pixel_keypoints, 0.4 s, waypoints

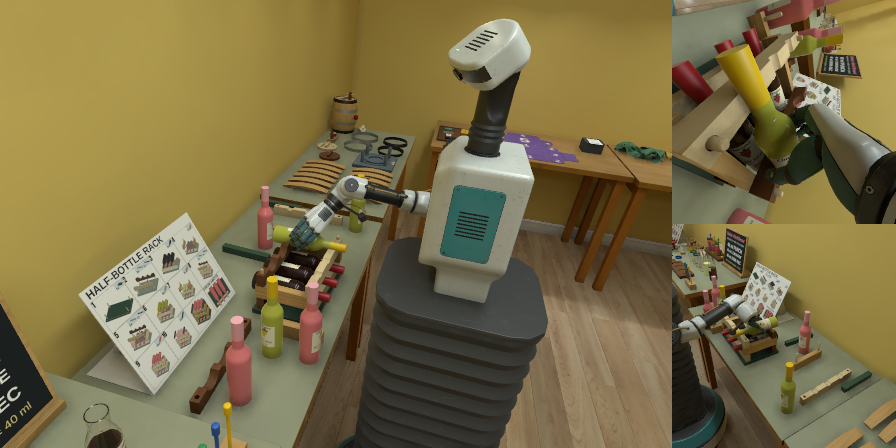R -108 51 1444, -65 56 51, -28 45 -85, 71, tips 15 4 125, 22 89 126, 4 90 126, -13 87 122, -28 95 107. Base. Camera 902, 7 -87 -48

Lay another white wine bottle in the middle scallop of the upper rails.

R491480490471503488463521493t500501500i499499500m500498499r500502500l500496502 B500500500
